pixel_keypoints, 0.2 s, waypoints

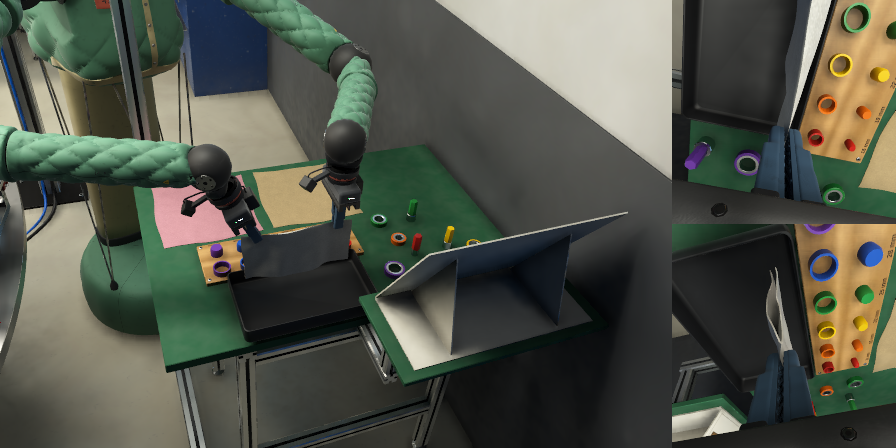R -170 24 1234, 33 62 72, -35 -63 70, 2. L 3 -6 1293, -7 76 64, -34 -63 70, 3. Base. Camera 1771, 7 -76 -64

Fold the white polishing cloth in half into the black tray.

R394460500421521499418508502 L506429501499489503503500499 B500500500
